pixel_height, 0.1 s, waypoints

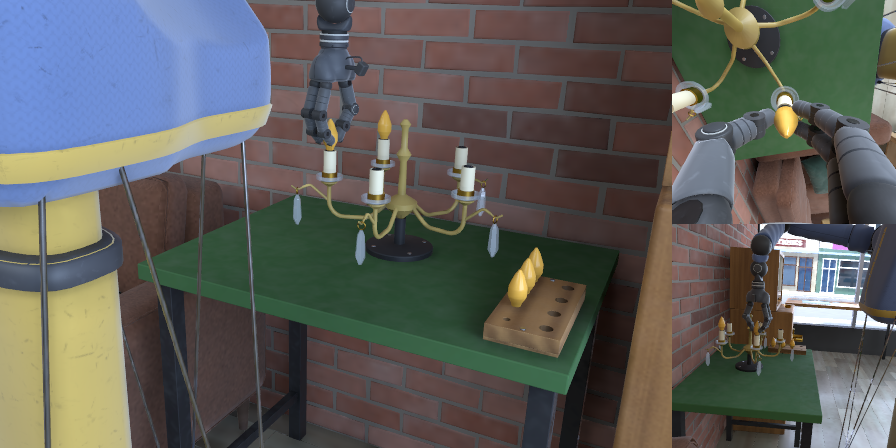R -4 267 1413, -1 100 0, -68 -1 -73, 21, tips 0 -22 176, 15 20 178, -15 22 178. Base. Camera 520, 1 32 95, 100 -2 0

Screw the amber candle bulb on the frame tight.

R331133253499547499486t500510497i500493498m500492498 B499500500
